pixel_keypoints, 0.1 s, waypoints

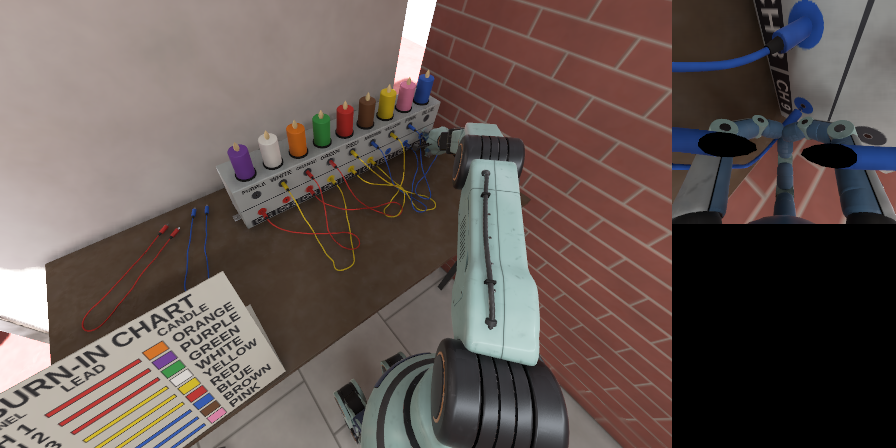R 357 -319 1051, -5 -30 95, 28 -92 -27, 0, tips 0 -9 134, 4 3 131, -8 6 134. Base. Head -28 54. Camera 710, 0 -59 -81

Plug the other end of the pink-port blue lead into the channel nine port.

R602373504588380505591367502t500514489i487492489m517489485 B500500500 E502500
